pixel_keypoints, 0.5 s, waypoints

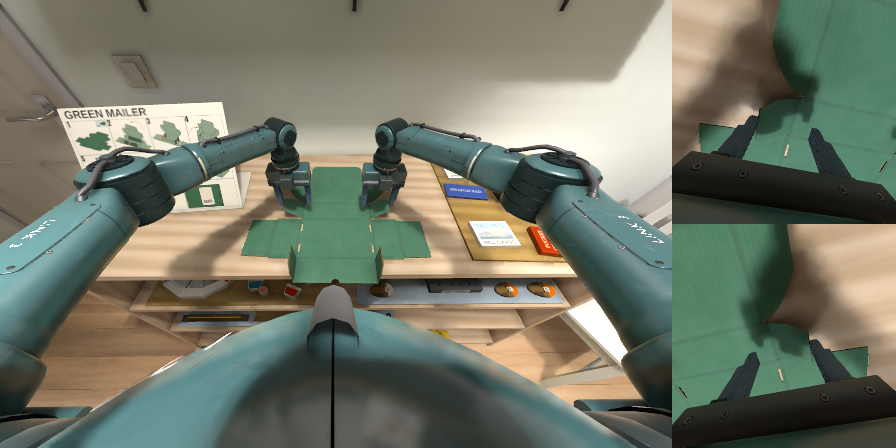R 125 -68 671, -2 65 76, 100 2 1, 71. L -122 -71 671, 3 65 76, 100 0 -4, 71. Base. Head -1 49. Camera 514, 0 -65 -76

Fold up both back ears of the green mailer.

R542403473520454470540458479 L458403472480454470460456477 B500500500
